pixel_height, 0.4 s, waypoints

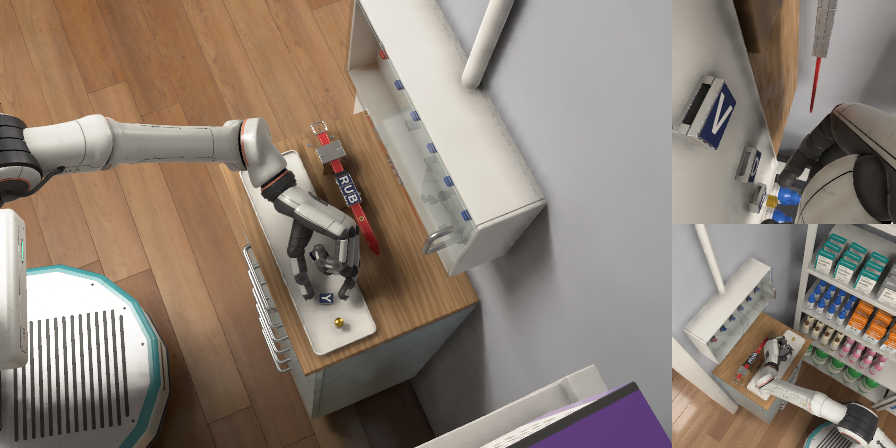R 35 1323 358, 1 50 -86, 100 -3 0, 23, tips 21 36 177, 21 98 179, 9 62 105, -14 57 93, -31 56 84. Base. Camera 1361, 4 94 34, 100 -4 0

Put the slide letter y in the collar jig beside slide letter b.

R325291020500499500499t500500500i500498500m500500501r500500500l500500500 B500500500
